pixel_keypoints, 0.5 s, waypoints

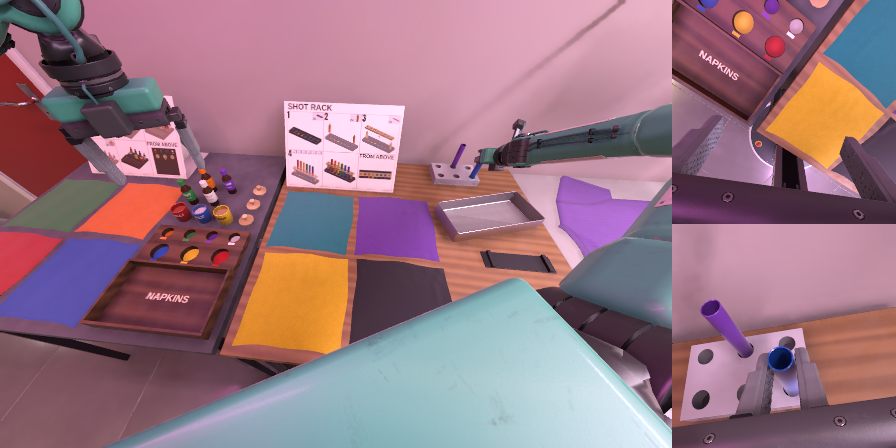R 540 -238 830, 7 -18 98, 100 7 -6, 21. L -291 -92 369, 0 64 77, 94 -27 22, 110. Base. Camera 1418, 0 -64 -77

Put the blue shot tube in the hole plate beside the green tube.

R665397500640403499647403500 L265295500366403500279428500 B500500500
